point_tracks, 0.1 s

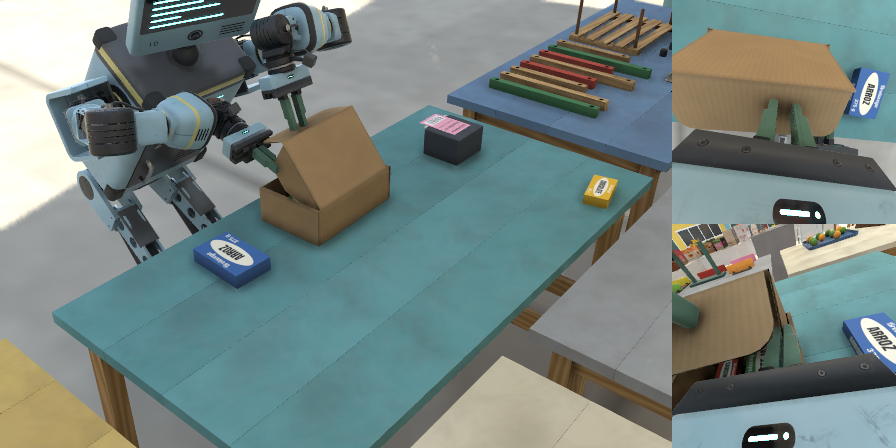R -134 -130 1738, 71 59 -40, -68 43 -59, 2. L -86 -228 1759, 27 92 29, -72 39 -57, 19. Base. Camera 990, -1 -84 -54
0: (239.7, 136.0, 1.786)
1: (278.6, 163.2, 1.745)
2: (271.4, 166.9, 1.731)
10: (281.6, 70.5, 1.724)
11: (290.5, 124.9, 1.748)
12: (303.2, 119.5, 1.770)
base: (0.000, 0.000, 0.000)

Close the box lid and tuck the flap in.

0: (240.0, 135.5, 1.786)
1: (278.5, 162.4, 1.743)
2: (271.9, 165.7, 1.731)
10: (283.2, 69.8, 1.721)
11: (291.6, 124.4, 1.745)
12: (304.3, 119.1, 1.767)
